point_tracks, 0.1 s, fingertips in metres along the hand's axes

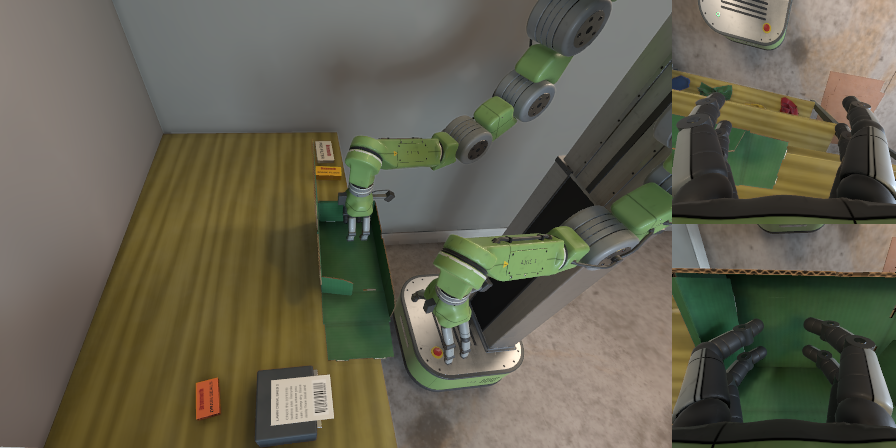R 50 10 925, -6 64 77, 12 77 -63, 44, tips 18 -30 146, 18 30 146, -18 31 147, -18 -30 146. L 224 219 727, 7 63 77, 32 72 -62, 126, tips 18 74 147, 18 -74 146, -18 -74 147, -18 74 146. Base. Camera 1546, 7 -65 -76
0: (357.9, 196.6, 0.833)
1: (351.3, 218.1, 0.945)
2: (354.8, 235.7, 0.905)
3 thumb: (0.018, -0.030, 0.146)
4 index: (0.018, 0.030, 0.146)
5 middle: (-0.018, 0.031, 0.147)
6 ring: (-0.018, -0.030, 0.146)
10: (447.5, 297.8, 0.634)
11: (455.2, 355.0, 0.682)
12: (421.3, 294.5, 0.772)
13 thumb: (0.018, 0.074, 0.147)
14 index: (0.018, -0.074, 0.146)
15 middle: (-0.018, -0.074, 0.147)
16 ring: (-0.018, 0.074, 0.146)
base: (0.000, 0.000, 0.000)

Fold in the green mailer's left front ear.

0: (356.4, 209.4, 0.867)
1: (349.9, 228.8, 0.979)
2: (353.2, 246.3, 0.938)
3 thumb: (0.019, -0.030, 0.146)
4 index: (0.018, 0.030, 0.147)
5 middle: (-0.018, 0.030, 0.147)
10: (447.6, 297.8, 0.634)
11: (455.2, 354.9, 0.682)
12: (421.3, 294.4, 0.772)
14 index: (0.018, -0.074, 0.147)
16 ring: (-0.018, 0.074, 0.147)
